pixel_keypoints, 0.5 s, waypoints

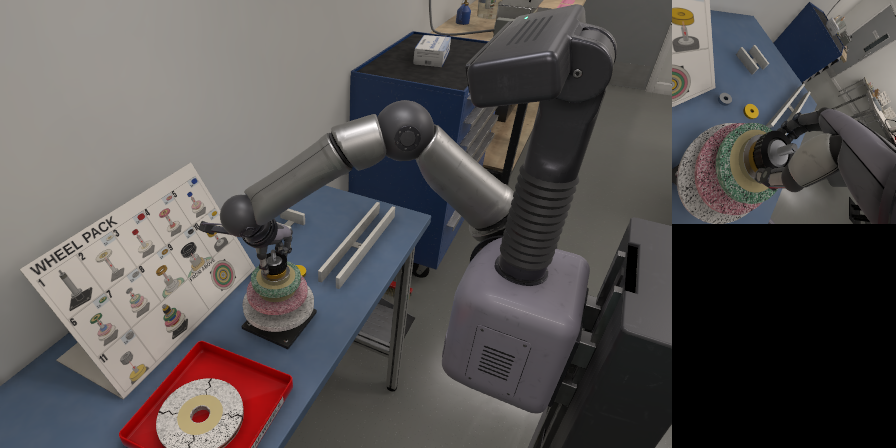R -124 75 975, -1 81 59, 44 -53 73, 44, tips 14 10 105, 21 67 105, 6 67 105, -9 36 47. Base. Camera 806, 0 -81 -59

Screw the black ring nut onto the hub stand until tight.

R433481500442573492434536507t499492500i500508500m500508500r500499503 B500500500
